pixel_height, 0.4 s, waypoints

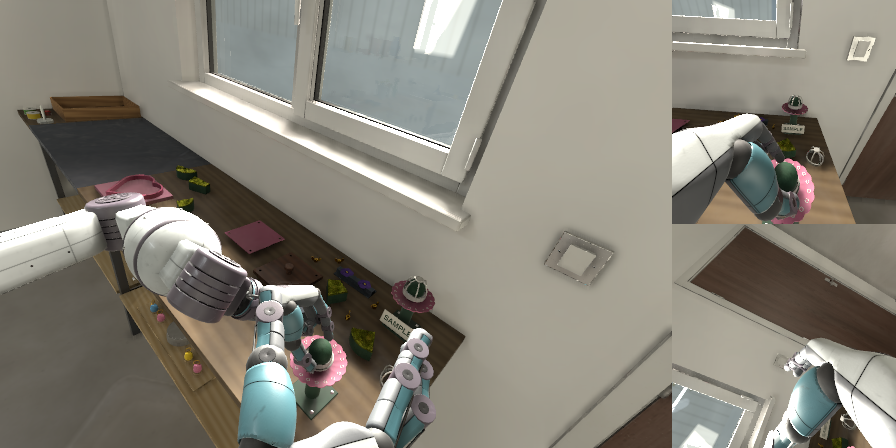R 42 229 197, 18 -8 98, 98 12 -17, 119, tips 21 -14 152, 30 130 154, 6 130 155. L 45 505 383, 50 83 -23, -41 0 -91, 34, tips 21 -21 153, 21 -95 155, 9 -54 93. Base. Camera 658, 8 52 85, 99 -15 0

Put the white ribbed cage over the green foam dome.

L310329187500508500511t500508500i500492500m500500500 B500500500
